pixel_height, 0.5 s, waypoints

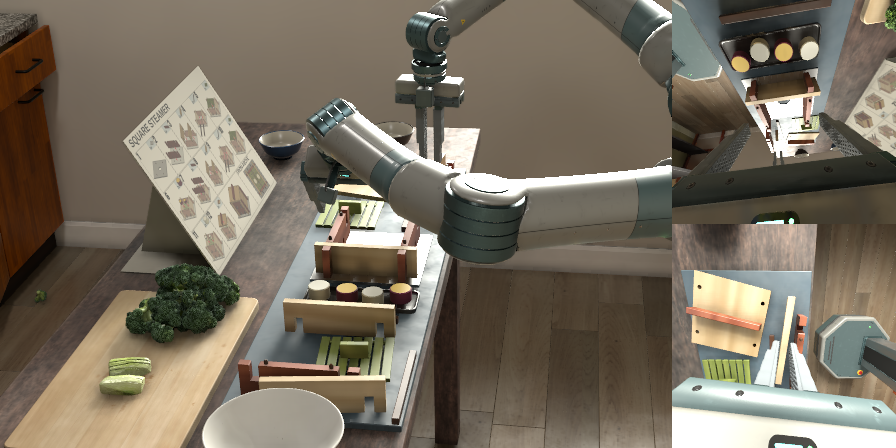R 148 880 2098, 0 100 0, 94 0 -34, 18. L 2 810 1731, 13 79 60, -98 0 20, 126. Base. Camera 976, -2 44 90, 100 5 0

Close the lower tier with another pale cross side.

R430177050 L360204166 B500500500
